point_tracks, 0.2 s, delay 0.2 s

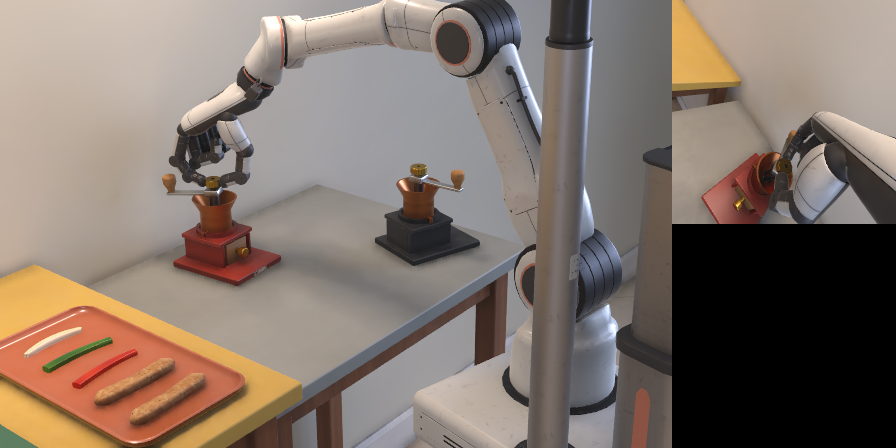R -214 -65 1968, 3 92 39, -96 -7 26, 11, tips 24 43 154, 25 89 156, 9 62 91, -14 58 81, -31 58 73. Camera 866, -3 -92 -40
0: (207.8, 120.7, 1.921)
1: (221.4, 186.6, 1.964)
2: (204.9, 185.5, 1.972)
3: (0.024, 0.043, 0.154)
4: (0.025, 0.089, 0.156)
5: (0.009, 0.062, 0.091)
6: (-0.014, 0.058, 0.081)
7: (-0.031, 0.058, 0.073)

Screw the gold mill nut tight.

0: (208.4, 121.3, 1.918)
1: (218.1, 187.6, 1.960)
2: (210.0, 185.3, 1.972)
3: (0.025, 0.051, 0.151)
4: (0.026, 0.079, 0.153)
5: (0.009, 0.064, 0.088)
6: (-0.014, 0.061, 0.080)
7: (-0.031, 0.060, 0.073)
